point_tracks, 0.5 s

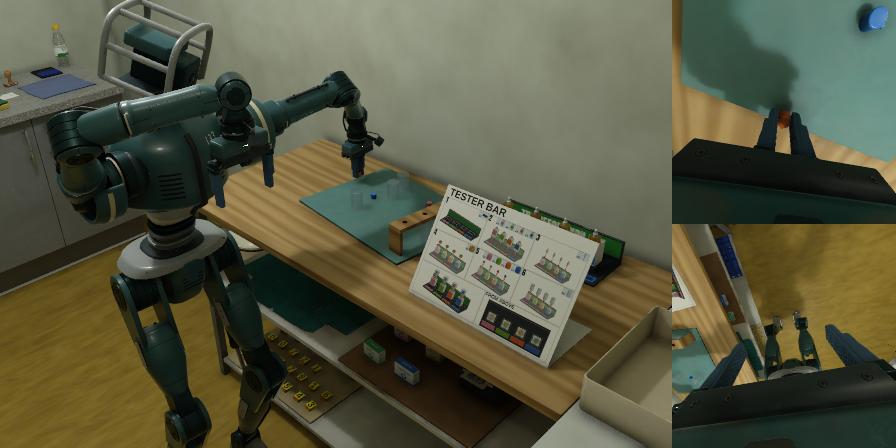R -183 -67 1385, 4 86 50, -73 37 -57, 110. L 77 -176 2362, 5 86 51, -68 40 -61, 17. Base. Camera 1073, -4 -86 -50
0: (237.5, 134.3, 1.325)
1: (269.5, 179.0, 1.423)
2: (217.4, 200.8, 1.348)
10: (356.2, 139.6, 2.301)
11: (353.7, 173.7, 2.350)
12: (360.8, 170.0, 2.373)
base: (0.000, 0.000, 0.000)

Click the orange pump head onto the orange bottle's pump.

0: (237.4, 134.4, 1.325)
1: (269.5, 179.0, 1.423)
2: (217.3, 200.9, 1.348)
10: (364.0, 113.3, 2.244)
11: (364.3, 148.2, 2.296)
12: (365.3, 145.8, 2.313)
